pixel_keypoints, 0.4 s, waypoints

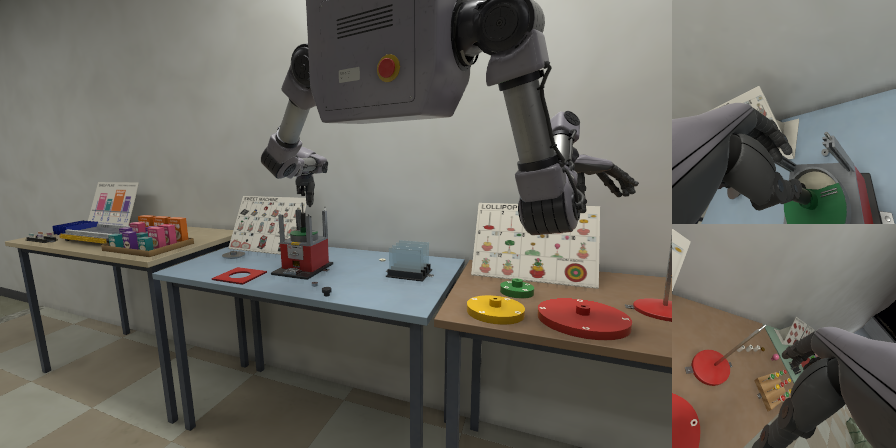R 692 -61 1039, 37 93 -2, 93 -37 9, 96, tips 15 -12 123, 26 105 124, 5 106 125, -16 106 122, -40 102 103. L -110 -90 1693, 2 97 23, 6 23 -97, 31, tips 15 -24 124, 23 -70 125, 5 -70 125, -11 -40 66, -27 -38 59. Base. Camera 524, -4 -98 -20

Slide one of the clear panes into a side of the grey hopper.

R746400500t500500500 L477427495478470498478468491t500497500i500503500m500503500r500500499l500500500 B500499500
